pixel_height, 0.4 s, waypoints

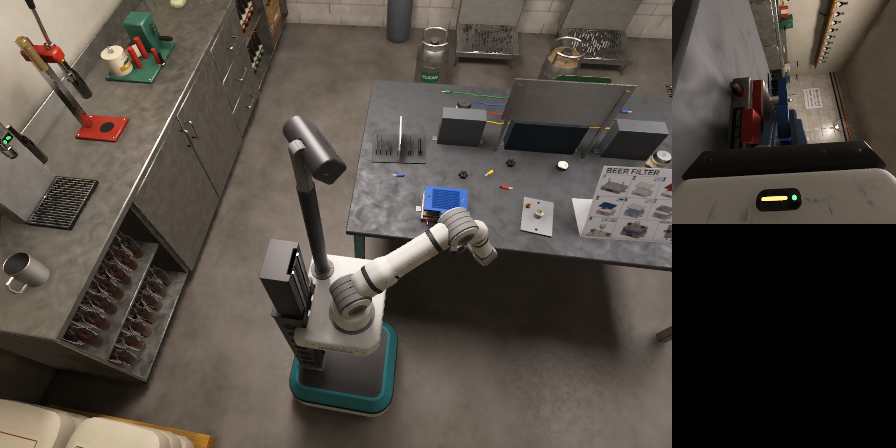R 342 1410 903, -58 1 82, 1 -100 1, 14. Base. Camera 1493, -5 85 53, 100 6 0

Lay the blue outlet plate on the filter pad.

R442215076491500502515
